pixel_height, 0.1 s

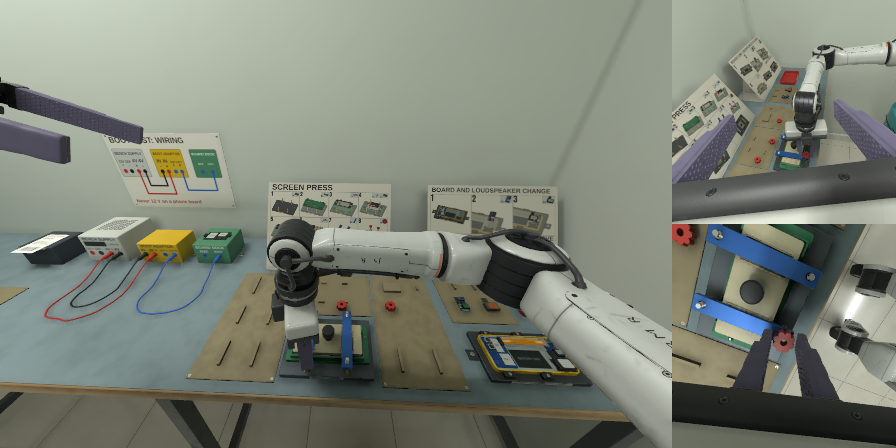R -60 440 269, 0 100 0, 21 0 -98, 31. L -268 35 269, 89 38 24, 27 -3 -96, 128. Base. Camera 507, 0 48 88, 100 0 0

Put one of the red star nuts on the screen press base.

R305352067500497500510 L099137471 B500500500
